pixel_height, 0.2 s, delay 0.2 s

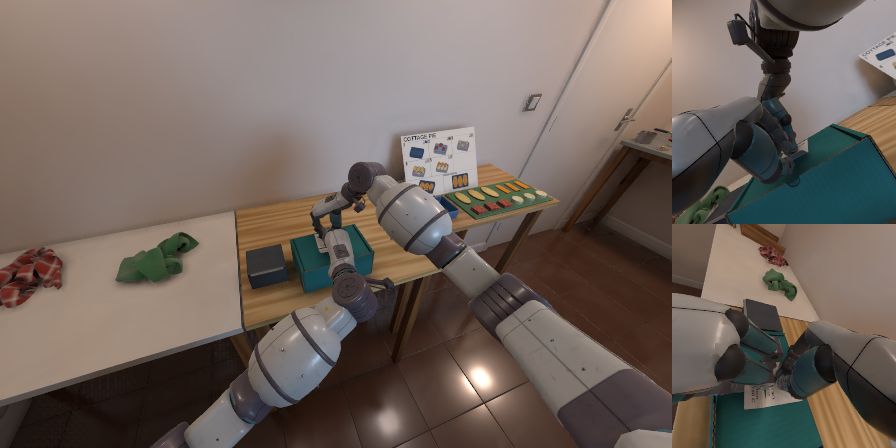R -29 557 627, 1 100 -2, -97 1 26, 0, tips 20 51 152, 30 63 154, 6 62 153. L -9 549 565, -21 70 68, 22 71 -67, 13, tips 22 -39 152, 30 -72 154, 6 -73 154. Base. Head -7 39. Camera 681, 0 63 78, 100 0 0

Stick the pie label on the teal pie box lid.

R327238111500500499501t502510496i500493497m500499499 L334247136500500500513t500508500i500495501m500497500 B500500500
